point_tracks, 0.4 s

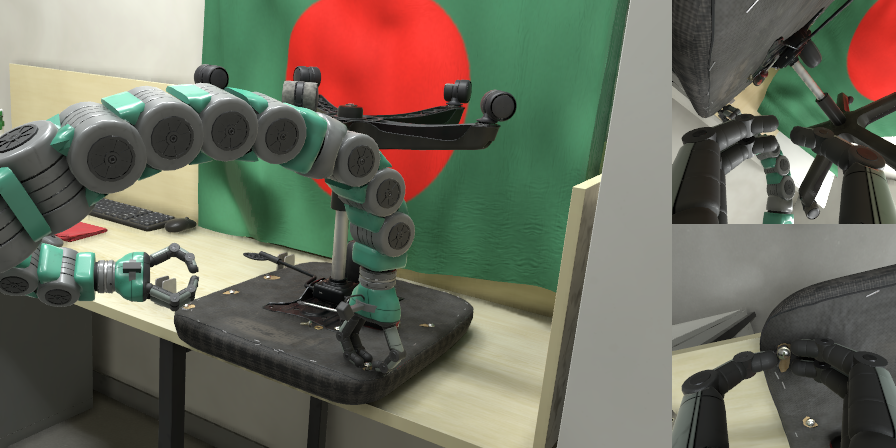R 56 240 1210, -7 97 24, -73 -22 65, 12, tips 0 -15 129, 12 14 131, -12 14 131. L -253 95 1336, 97 1 23, -11 -86 50, 11, tips 0 15 130, 12 -13 131, -12 -14 131. Camera 591, 7 -97 -25
0: (374.7, 299.0, 1.180)
1: (376.2, 370.2, 1.199)
2: (361.3, 363.5, 1.220)
3: (0.000, -0.015, 0.129)
4: (0.012, 0.014, 0.131)
5: (-0.012, 0.014, 0.131)
10: (129.8, 275.4, 1.309)
11: (197.4, 267.4, 1.344)
12: (197.6, 282.4, 1.328)
13: (0.000, 0.015, 0.130)
14: (0.012, -0.013, 0.131)
15: (-0.012, -0.014, 0.131)

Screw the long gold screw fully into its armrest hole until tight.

0: (371.5, 298.7, 1.181)
1: (372.2, 366.4, 1.213)
2: (358.6, 366.6, 1.208)
3: (0.000, -0.012, 0.130)
4: (0.012, 0.009, 0.131)
5: (-0.012, 0.009, 0.131)
10: (129.8, 275.4, 1.309)
11: (197.3, 267.4, 1.344)
12: (197.5, 282.4, 1.328)
14: (0.012, -0.014, 0.131)
